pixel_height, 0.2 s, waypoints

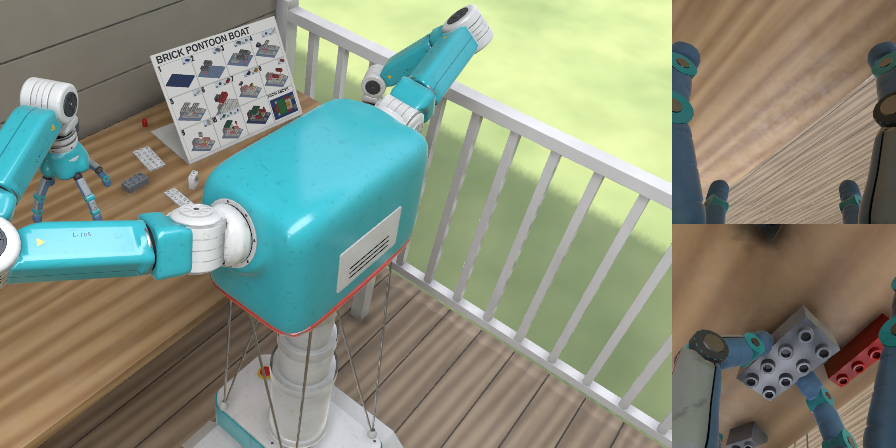R 197 1096 1509, 0 100 1, 67 1 -74, 25, tips 0 -19 123, 88 0 116, 0 20 122, -86 0 117. L -407 831 900, 0 100 0, 64 0 77, 126, tips 0 73 123, 73 0 123, 0 -73 123, -73 0 123. Base. Camera 1134, 7 68 73, 99 -10 0

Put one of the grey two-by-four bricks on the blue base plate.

R355142057500503500485t500527482i498500501m500463473r500500501 L072198303 B500500500
